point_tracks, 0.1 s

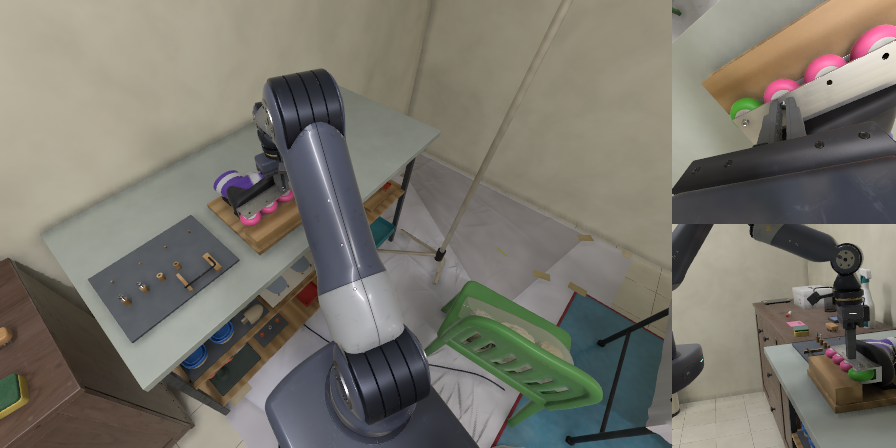R -154 -109 884, -1 63 78, -81 45 -38, 9. Base. Camera 720, 1 -63 -78
0: (276.0, 151.6, 0.791)
1: (286.1, 183.4, 0.889)
2: (277.5, 187.3, 0.878)
base: (0.000, 0.000, 0.000)

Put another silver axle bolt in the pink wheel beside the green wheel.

0: (276.1, 151.6, 0.791)
1: (284.9, 183.8, 0.888)
2: (278.9, 186.6, 0.881)
